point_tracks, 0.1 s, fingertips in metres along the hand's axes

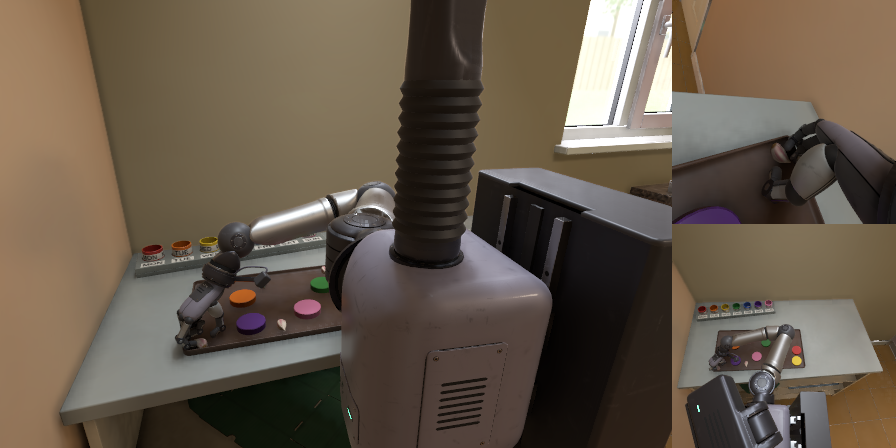R -250 223 703, 0 94 34, -70 25 -67, 15, tips 14 20 90, 14 59 91, 5 36 62, -8 34 55. Base. Camera 461, 0 -94 -35
0: (194.5, 285.3, 0.662)
1: (211.4, 337.1, 0.715)
2: (193.9, 345.8, 0.691)
3 thumb: (0.014, 0.020, 0.090)
4 index: (0.014, 0.059, 0.091)
5 middle: (0.005, 0.036, 0.062)
6 ring: (-0.008, 0.034, 0.055)
base: (0.000, 0.000, 0.000)

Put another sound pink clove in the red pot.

0: (196.7, 287.7, 0.665)
1: (213.5, 339.0, 0.718)
2: (196.1, 347.7, 0.694)
3 thumb: (0.014, 0.019, 0.090)
